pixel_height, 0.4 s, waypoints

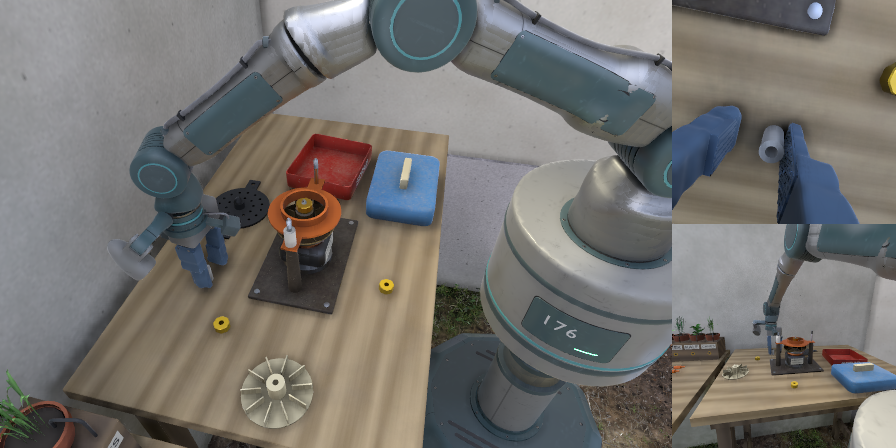R -231 605 493, 1 100 0, -33 0 -94, 38. Base. Camera 620, 0 69 72, 100 0 0

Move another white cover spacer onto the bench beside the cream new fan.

R194216165500514500500 B500500500
